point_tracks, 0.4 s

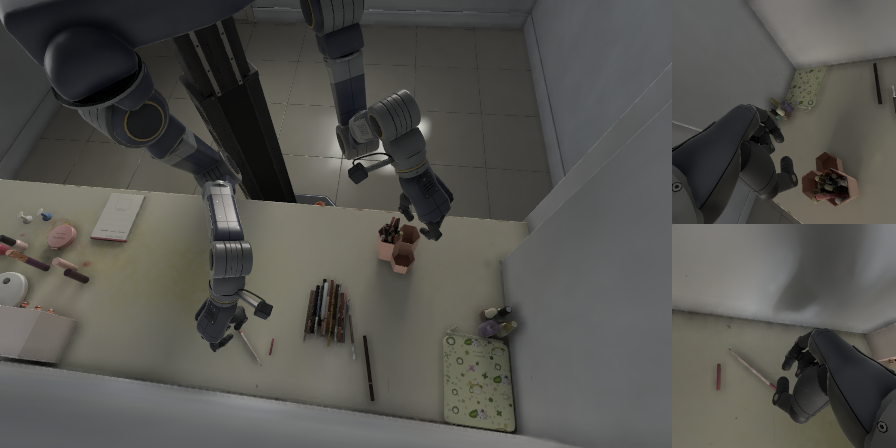R -228 244 774, 12 44 89, -65 71 -26, 3, tips 17 34 106, 19 59 108, 6 45 65, -10 40 59, -22 41 53. L 164 4 699, 5 46 89, -62 -68 39, 11, tips 17 -29 107, 18 -66 108, 6 -43 74, -10 -40 66, -22 -39 60. Camera 841, -5 -45 -89
0: (209.9, 321.1, 0.668)
1: (237.5, 327.0, 0.777)
2: (230.1, 335.0, 0.771)
3: (0.017, 0.034, 0.106)
4: (0.019, 0.059, 0.108)
5: (0.006, 0.045, 0.065)
6: (-0.010, 0.040, 0.059)
7: (-0.022, 0.041, 0.053)
10: (426.4, 193.5, 0.592)
11: (410.2, 219.8, 0.705)
12: (420.9, 230.1, 0.693)
13: (0.017, -0.029, 0.107)
14: (0.018, -0.066, 0.108)
15: (0.006, -0.043, 0.074)
16: (-0.010, -0.040, 0.066)
17: (-0.022, -0.039, 0.060)

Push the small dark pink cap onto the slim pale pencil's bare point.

0: (217.1, 317.4, 0.700)
1: (241.1, 323.8, 0.810)
2: (230.5, 331.8, 0.804)
3: (0.017, 0.029, 0.106)
4: (0.018, 0.064, 0.108)
5: (0.006, 0.044, 0.074)
6: (-0.010, 0.040, 0.065)
7: (-0.021, 0.040, 0.059)
10: (426.4, 193.5, 0.592)
11: (410.2, 219.8, 0.705)
12: (420.8, 230.0, 0.693)
16: (-0.010, -0.040, 0.067)
17: (-0.021, -0.039, 0.060)
